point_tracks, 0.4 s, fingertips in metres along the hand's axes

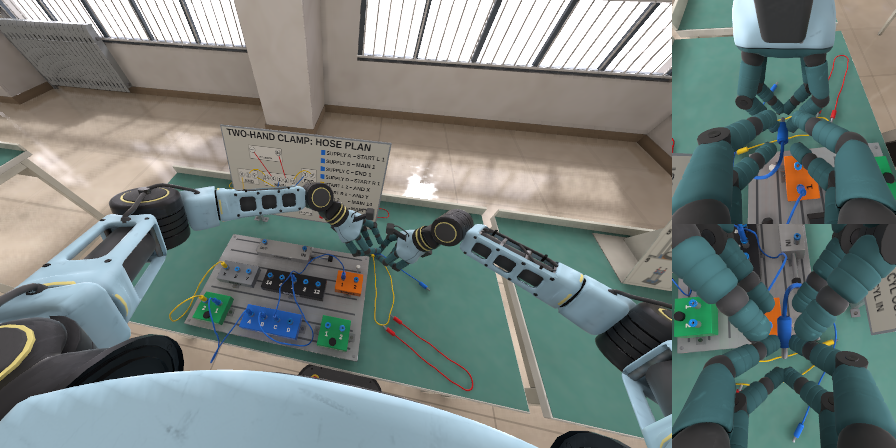R 142 95 652, -48 40 78, 27 -78 57, 5, tips 18 -10 130, 19 11 130, -19 5 130, -19 -6 130. L 103 63 626, 68 58 45, -28 77 -57, 13, tips 18 15 131, 19 -15 131, -19 -15 131, -19 14 131. Base. Camera 765, 0 -59 -81
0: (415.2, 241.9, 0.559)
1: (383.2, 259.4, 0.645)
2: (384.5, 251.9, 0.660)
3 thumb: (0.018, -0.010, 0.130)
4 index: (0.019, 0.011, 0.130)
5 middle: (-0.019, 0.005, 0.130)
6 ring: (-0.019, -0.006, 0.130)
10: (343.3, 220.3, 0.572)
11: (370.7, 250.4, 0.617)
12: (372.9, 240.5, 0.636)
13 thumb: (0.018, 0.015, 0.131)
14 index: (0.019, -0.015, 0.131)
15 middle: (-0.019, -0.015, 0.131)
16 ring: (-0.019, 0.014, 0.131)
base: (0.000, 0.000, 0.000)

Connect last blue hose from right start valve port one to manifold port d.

0: (415.1, 241.9, 0.559)
1: (383.2, 258.6, 0.646)
2: (384.2, 252.7, 0.658)
3 thumb: (0.019, 0.005, 0.123)
4 index: (0.019, -0.014, 0.115)
5 middle: (-0.019, -0.020, 0.114)
6 ring: (-0.019, 0.019, 0.114)
10: (344.6, 222.2, 0.577)
11: (371.7, 251.6, 0.622)
12: (373.8, 242.2, 0.640)
13 thumb: (0.018, 0.012, 0.131)
14 index: (0.019, -0.013, 0.131)
15 middle: (-0.019, -0.013, 0.131)
16 ring: (-0.019, 0.012, 0.131)
